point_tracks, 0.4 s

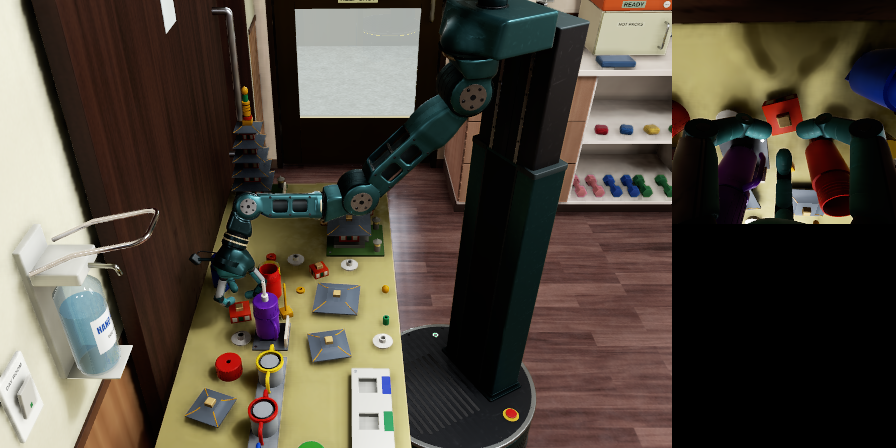R -242 182 1542, 1 82 57, 53 -49 69, 32, tips 0 -24 136, 21 12 136, -21 12 136. Base. Camera 1808, -1 -82 -57
0: (232.2, 258.5, 1.474)
1: (230.6, 302.8, 1.524)
2: (244.0, 290.8, 1.560)
3: (0.000, -0.024, 0.136)
4: (0.021, 0.012, 0.136)
5: (-0.021, 0.012, 0.136)
base: (0.000, 0.000, 0.000)

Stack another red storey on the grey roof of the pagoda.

0: (233.5, 268.5, 1.492)
1: (232.7, 311.0, 1.545)
2: (243.7, 301.0, 1.575)
3: (0.000, -0.019, 0.136)
4: (0.017, 0.010, 0.136)
5: (-0.017, 0.010, 0.136)
